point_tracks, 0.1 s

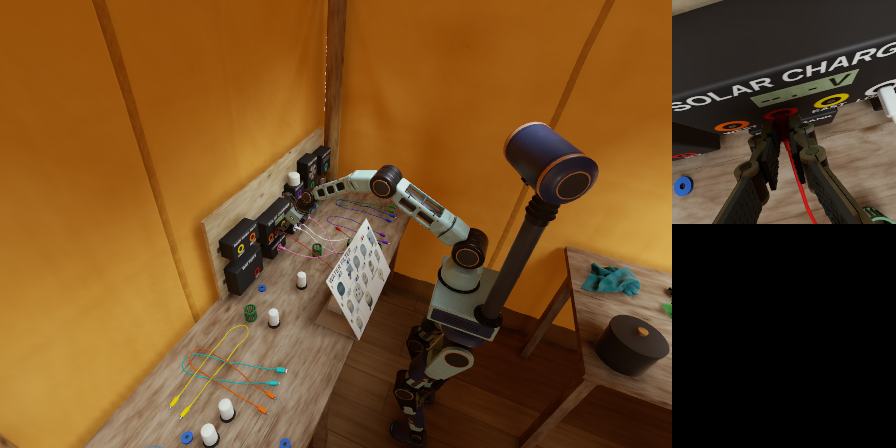R -248 25 1597, -54 50 67, 40 -55 73, 12. Base. Camera 1184, 5 -79 -61
0: (293.1, 214.9, 1.517)
1: (279.4, 230.4, 1.586)
2: (282.9, 226.5, 1.609)
base: (0.000, 0.000, 0.000)

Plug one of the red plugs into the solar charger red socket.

0: (293.3, 215.1, 1.517)
1: (278.1, 231.8, 1.578)
2: (284.1, 225.1, 1.617)
